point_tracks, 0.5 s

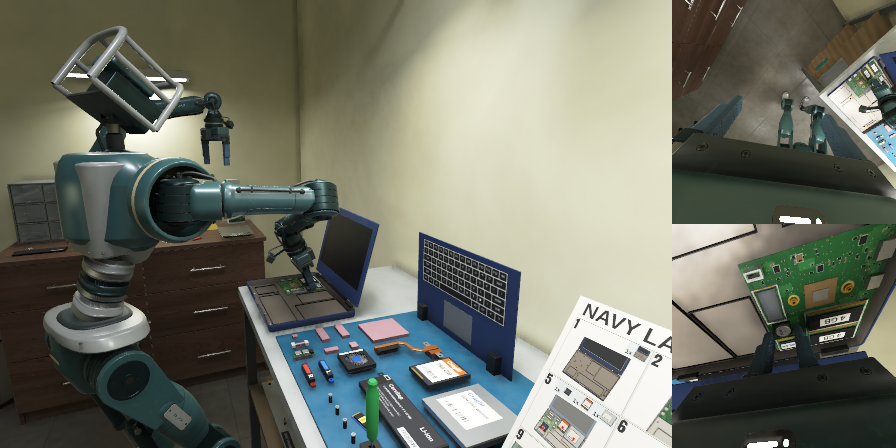R -83 194 1279, 33 89 32, -36 -20 91, 28. L -434 -227 1432, 1 98 21, 78 13 -61, 110. Base. Camera 490, -1 -98 -21
0: (296.3, 250.7, 1.240)
1: (311.8, 285.2, 1.257)
2: (307.3, 280.2, 1.300)
10: (213.2, 126.6, 1.406)
11: (226.5, 161.2, 1.392)
12: (205.3, 160.0, 1.472)
base: (0.000, 0.000, 0.000)

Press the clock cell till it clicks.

0: (296.2, 247.8, 1.238)
1: (311.7, 282.5, 1.255)
2: (307.3, 277.6, 1.298)
